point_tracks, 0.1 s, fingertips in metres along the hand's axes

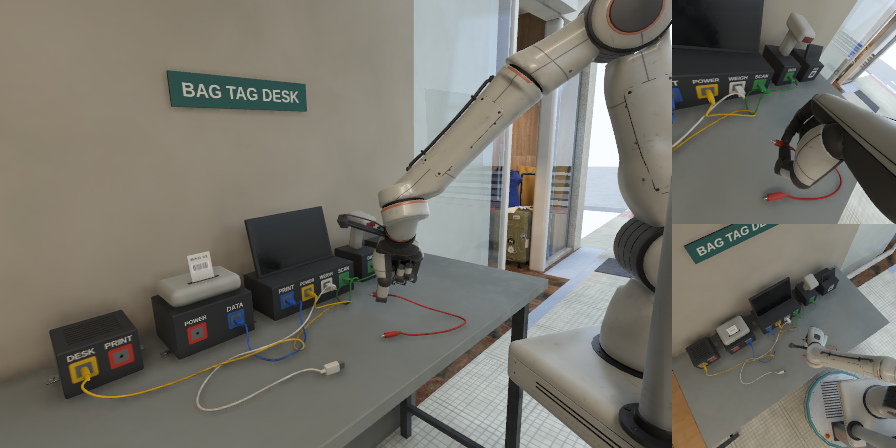R 108 179 872, -11 96 24, 24 -21 95, 0, tips 23 56 153, 26 80 156, 9 64 89, -15 61 79, -31 60 72. Base. Camera 1268, -5 -98 -20
0: (387.3, 250.5, 0.843)
1: (379.4, 299.6, 0.863)
2: (380.4, 296.2, 0.881)
3 thumb: (0.023, 0.056, 0.153)
4 index: (0.026, 0.080, 0.156)
5 middle: (0.009, 0.064, 0.089)
6 ring: (-0.015, 0.061, 0.079)
7 little: (-0.031, 0.060, 0.072)
base: (0.000, 0.000, 0.000)

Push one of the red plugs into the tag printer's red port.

0: (382.9, 242.7, 0.846)
1: (374.8, 290.8, 0.872)
2: (378.2, 287.8, 0.889)
3 thumb: (0.028, 0.080, 0.138)
4 index: (0.031, 0.056, 0.141)
6 ring: (-0.015, 0.062, 0.079)
7 little: (-0.030, 0.060, 0.072)
